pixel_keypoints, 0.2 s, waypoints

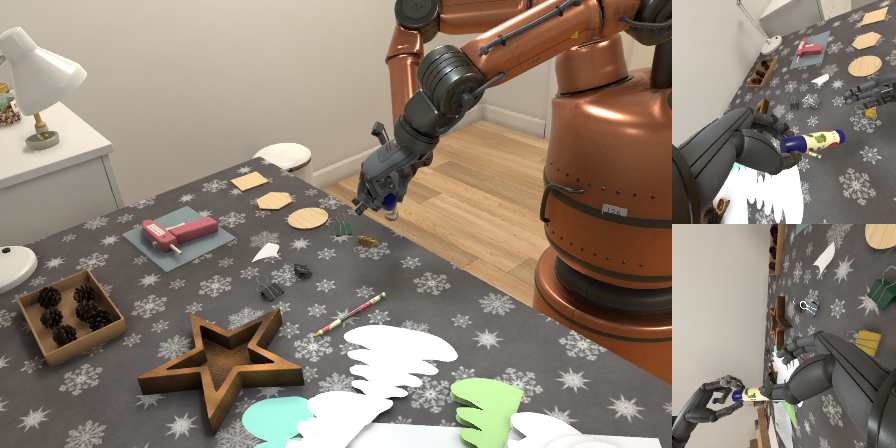R 65 -60 1072, -7 8 -99, -65 75 11, 40, tips 12 13 105, 20 66 105, 6 65 106, -8 34 56. L 81 -40 926, 20 71 68, 98 -20 -8, 18, tips 12 -25 104, 20 -56 105, 6 -56 105, -9 -36 47. Camera 642, -10 -85 -51

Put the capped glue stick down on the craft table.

R536446500547427500523470500t500500500i501500500m500500500r500500500 L565377532579484503563485504t502486496i499507498m500507497r500501500
